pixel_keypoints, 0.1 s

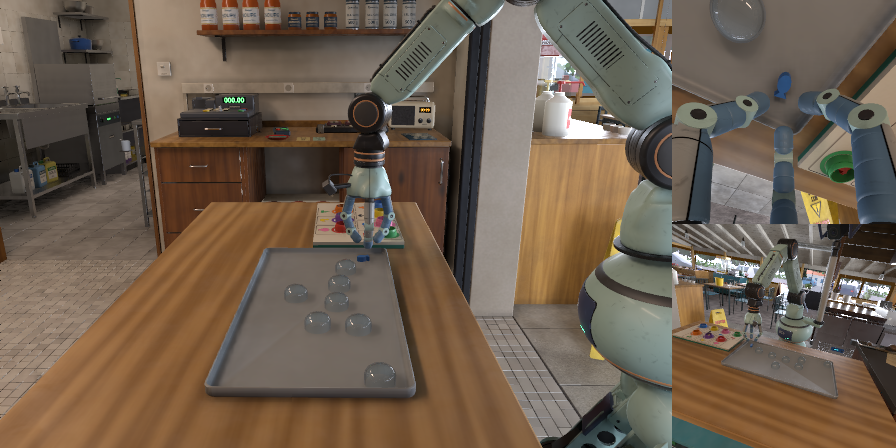R 64 28 1049, 0 96 29, 2 -29 96, 29, tips 0 -22 147, 19 11 146, -19 11 146. Base. Camera 389, -1 -96 -30

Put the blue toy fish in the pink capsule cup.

R532434500531527497530514503t500499500i500500500m500500501 B500500500
